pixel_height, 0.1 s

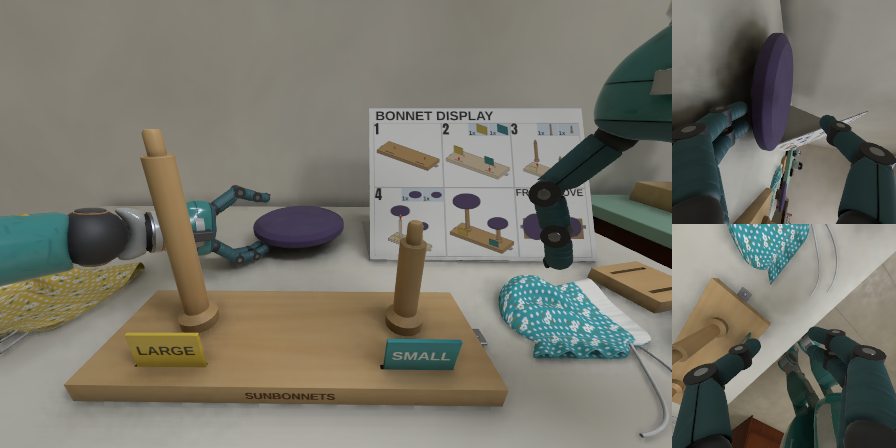R 202 103 160, 0 100 0, 70 1 -71, 52, tips 0 -35 146, 12 34 146, -12 34 146. L -143 199 464, 71 21 68, 15 -98 15, 80, tips 0 49 146, 12 -48 147, -12 -48 147. Base. Head 0 23. Camera 264, 0 40 92, 100 0 0

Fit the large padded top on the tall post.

Rt500500500i500500500m500501500 L269220065500500500501t500499500i500500500m500500500 B500500500
